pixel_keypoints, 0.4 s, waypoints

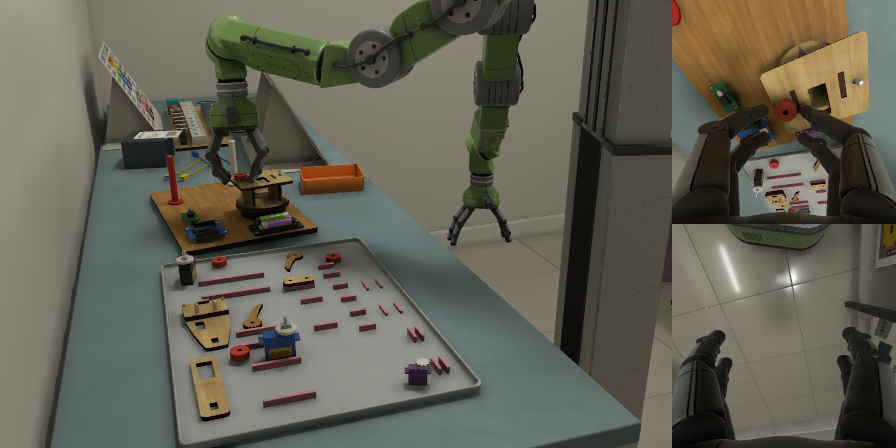R 386 35 1858, 3 93 36, -100 5 -5, 126, tips 18 -74 147, 18 74 147, -18 74 147, -18 -74 147. L -189 -96 1343, 4 96 26, 100 -5 2, 34, tips 19 25 147, 18 -25 147, -18 -24 147, -18 25 147. Base. Camera 1314, -3 -93 -36

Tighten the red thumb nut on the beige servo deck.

R643455500t500500500i500500500m500500500r500500500 L398333500416424500391426500t500495500i500506500m500505500r500494500
